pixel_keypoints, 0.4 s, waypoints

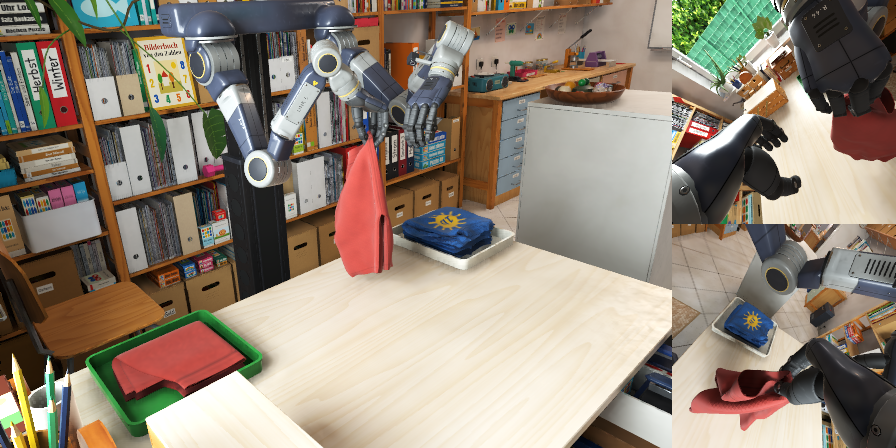R 83 -204 1278, 8 94 33, 85 -24 47, 0, tips 15 39 125, 20 52 126, 6 52 128, -13 47 122, -28 49 110. L 200 -199 1192, 8 93 36, 70 -31 65, 55, tips 15 -12 124, 21 -82 126, 4 -82 125, -12 -82 122, -27 -84 109. Base. Camera 717, -5 -92 -38

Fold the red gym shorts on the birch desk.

R531301486527375497535373495t504535483i500480491m499486492r500500500l500500500 L592284502598358511581369502t500501500i500500500m500500500r500500500l500500500 B500500500
